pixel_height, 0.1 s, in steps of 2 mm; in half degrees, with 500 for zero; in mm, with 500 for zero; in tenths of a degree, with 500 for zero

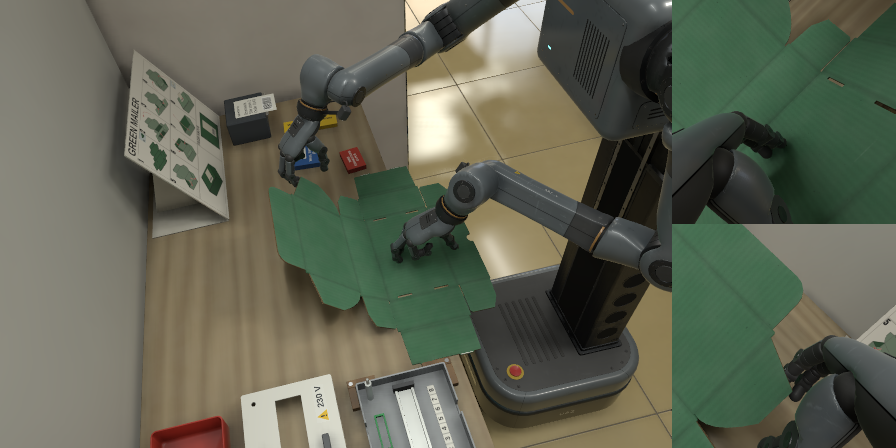R -158 838 866, 17 99 -2, -88 14 -45, 49, tips 17 15 124, 27 82 125, 6 79 124, -13 41 67. L 83 951 716, 11 99 0, 99 -11 4, 96, tips 17 13 122, 29 -106 123, 6 -108 123, -13 -40 67. Base. Camera 1776, -9 76 64, 99 12 0

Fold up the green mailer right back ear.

R326162479499499503498t500500500i500495501m500500500r500500500 L426251407501500495500t500499500i500500500m500501501r500500500 B500500500
